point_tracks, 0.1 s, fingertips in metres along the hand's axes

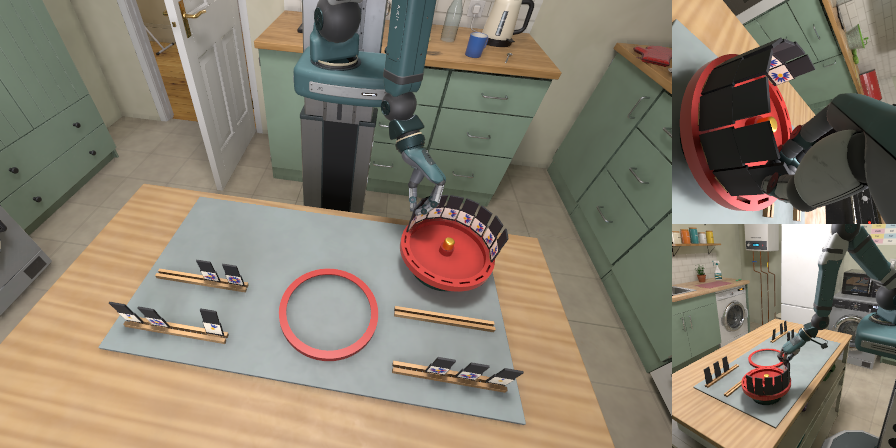R 192 -38 775, -23 88 41, 81 40 -42, 0, tips 15 39 124, 21 53 125, 5 54 125. Base. Camera 1479, 5 -69 -72
0: (434.4, 157.7, 0.726)
1: (412.7, 205.2, 0.779)
2: (420.5, 208.5, 0.770)
3 thumb: (0.015, 0.039, 0.124)
4 index: (0.021, 0.053, 0.125)
5 middle: (0.005, 0.054, 0.125)
base: (0.000, 0.000, 0.000)

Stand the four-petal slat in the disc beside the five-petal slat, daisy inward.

0: (436.0, 157.3, 0.723)
1: (414.0, 203.9, 0.783)
2: (421.6, 207.3, 0.774)
3 thumb: (0.016, 0.049, 0.121)
4 index: (0.020, 0.047, 0.122)
5 middle: (0.005, 0.050, 0.123)
